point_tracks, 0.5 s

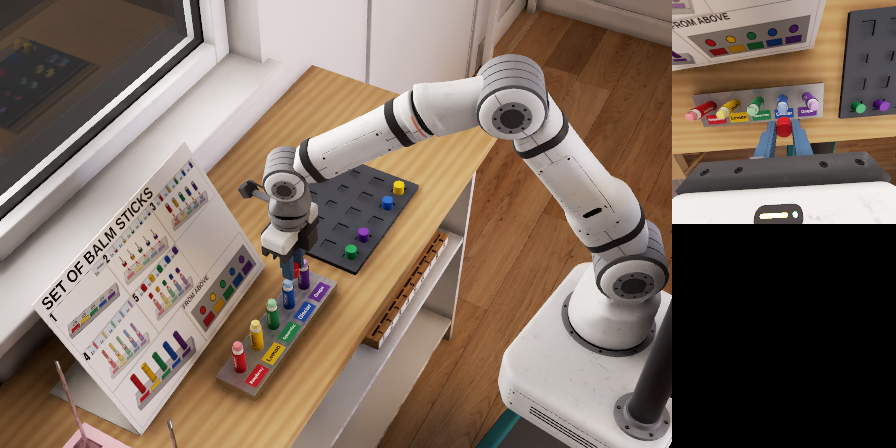R -76 76 1619, 1 69 72, 49 -63 60, 21. Camera 2148, 0 -70 -72
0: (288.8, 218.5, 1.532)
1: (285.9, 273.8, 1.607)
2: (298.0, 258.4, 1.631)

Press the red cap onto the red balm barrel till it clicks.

0: (241.5, 255.6, 1.447)
1: (244.0, 308.1, 1.527)
2: (250.6, 299.9, 1.539)
